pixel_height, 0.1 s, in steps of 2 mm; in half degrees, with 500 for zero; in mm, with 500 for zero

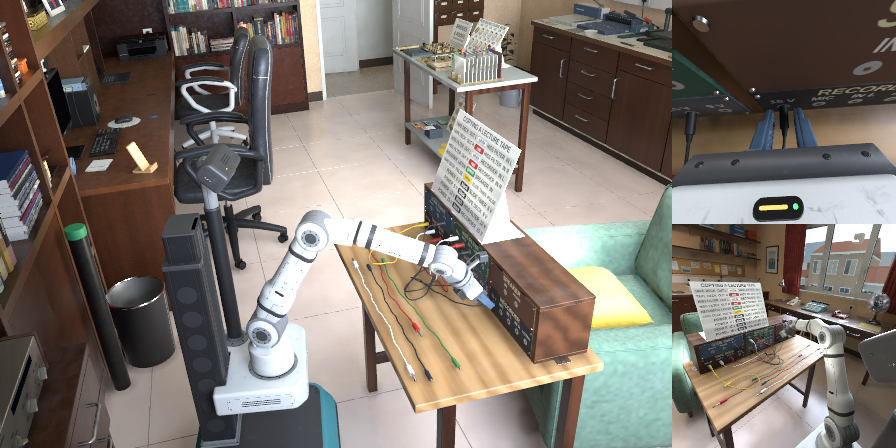R 378 1061 1463, 62 77 15, 24 0 -97, 24. Camera 1862, -3 47 88, 100 7 0

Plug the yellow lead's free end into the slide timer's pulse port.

R482298407
